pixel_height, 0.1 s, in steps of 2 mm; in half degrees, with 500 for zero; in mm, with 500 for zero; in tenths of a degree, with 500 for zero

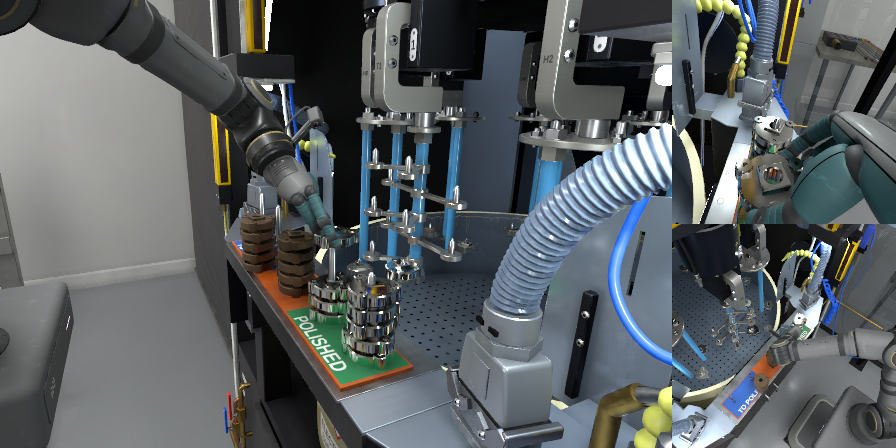R -4 168 522, 54 84 5, 10 -1 -99, 32, tips 12 8 104, 13 67 105, 5 37 53. Base. Camera 1163, 0 29 96, 100 -1 0

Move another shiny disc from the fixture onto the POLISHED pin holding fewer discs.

R330251485500500500485t502519497i502480496m500499501 B500500500
